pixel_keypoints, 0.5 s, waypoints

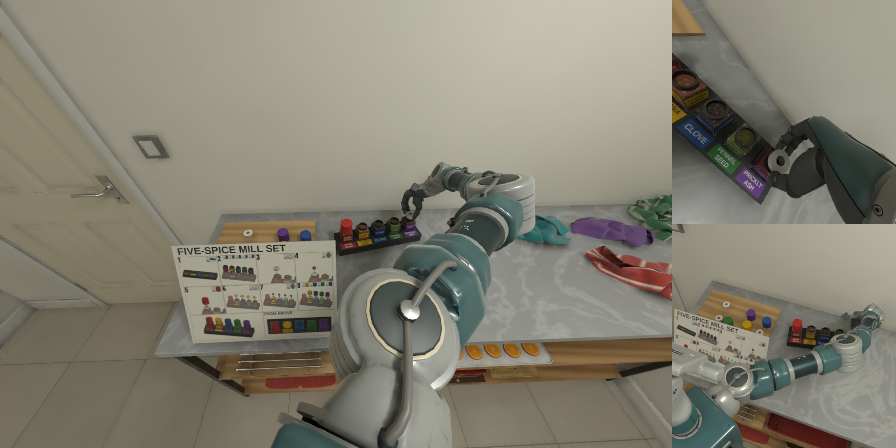R 295 -44 887, 5 80 59, -40 -53 75, 29, tips 16 23 124, 24 67 126, 6 66 125, -10 43 56, -22 42 51. Base. Head -70 45. Camera 708, 0 -71 -71

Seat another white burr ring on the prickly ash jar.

R577441505575485513569479500t501513497i499491498m500495498r500500500l500500500 B500500500 E500500
